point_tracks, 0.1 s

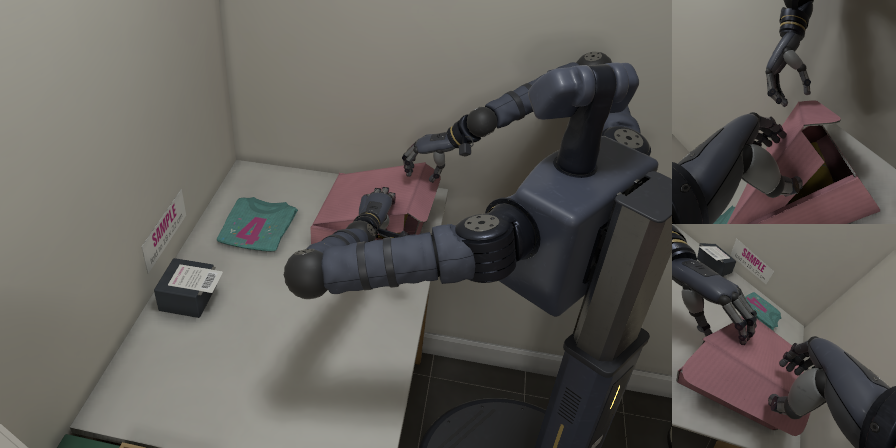R 225 -131 1854, -16 73 66, -94 -31 12, 45, tips 15 17 124, 21 77 125, 4 77 125, -12 78 122, -27 80 109. L 132 -21 1817, 21 24 95, -21 96 -20, 65, tips 15 -7 124, 21 -87 125, 4 -87 125, -13 -87 122, -27 -89 109. Base. Camera 1264, 0 -77 -63
0: (431.3, 136.4, 1.775)
1: (432.0, 177.1, 1.851)
2: (408.2, 169.6, 1.858)
3: (0.015, 0.017, 0.124)
4: (0.021, 0.077, 0.125)
5: (0.004, 0.077, 0.125)
6: (-0.012, 0.078, 0.122)
7: (-0.027, 0.080, 0.109)
10: (379.1, 202.1, 1.704)
11: (382.9, 230.5, 1.809)
12: (389.4, 199.3, 1.826)
13: (0.015, -0.007, 0.124)
14: (0.021, -0.087, 0.125)
15: (0.004, -0.087, 0.125)
16: (-0.013, -0.087, 0.122)
17: (-0.027, -0.089, 0.109)
base: (0.000, 0.000, 0.000)

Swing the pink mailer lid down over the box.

0: (429.4, 142.6, 1.772)
1: (430.2, 183.1, 1.848)
2: (406.3, 175.6, 1.855)
3: (0.015, 0.016, 0.124)
4: (0.021, 0.078, 0.125)
5: (0.004, 0.076, 0.125)
10: (379.0, 202.2, 1.704)
11: (382.9, 230.4, 1.809)
12: (389.4, 199.4, 1.826)
14: (0.021, -0.086, 0.125)
16: (-0.013, -0.088, 0.122)
